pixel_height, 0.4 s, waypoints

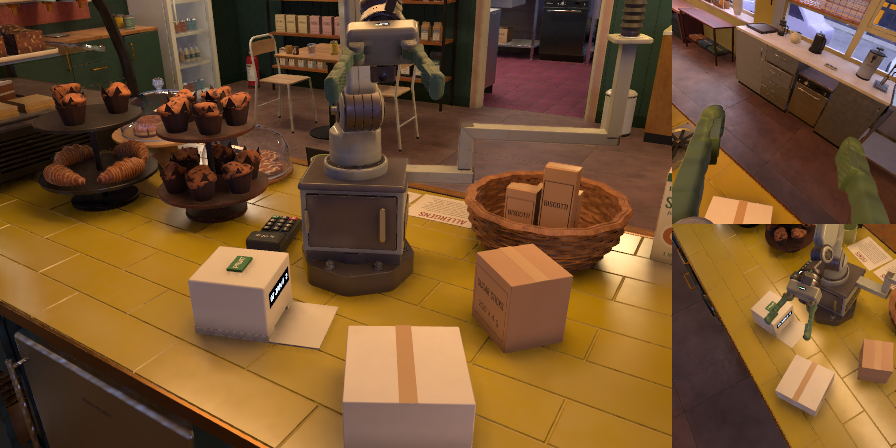R 49 142 660, -5 30 -95, -100 2 6, 100. Camera 614, -1 43 90, 100 3 0

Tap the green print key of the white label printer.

R383086470504497502500
